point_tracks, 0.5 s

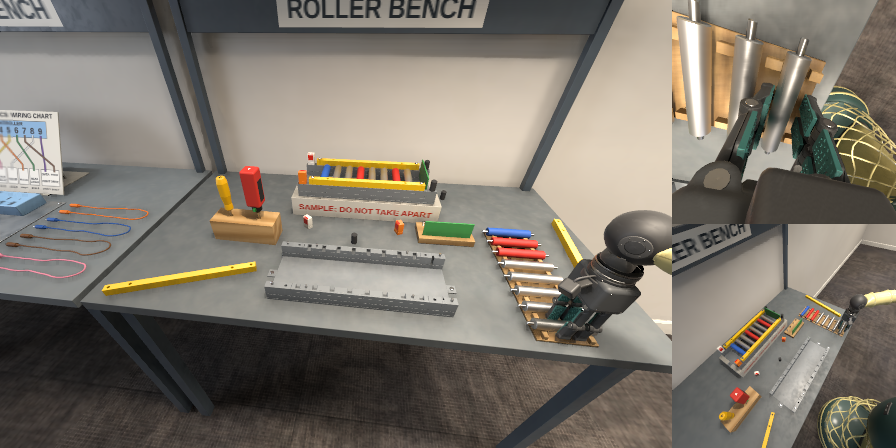R 482 206 568, 0 80 60, -12 59 -80, 32. Base. Camera 542, 0 -80 -61
0: (600.5, 283.6, 0.496)
1: (560.2, 311.5, 0.588)
2: (574.2, 333.8, 0.547)
base: (0.000, 0.000, 0.000)

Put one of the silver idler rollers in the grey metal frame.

0: (600.5, 283.4, 0.496)
1: (564.2, 317.8, 0.575)
2: (569.6, 326.4, 0.559)
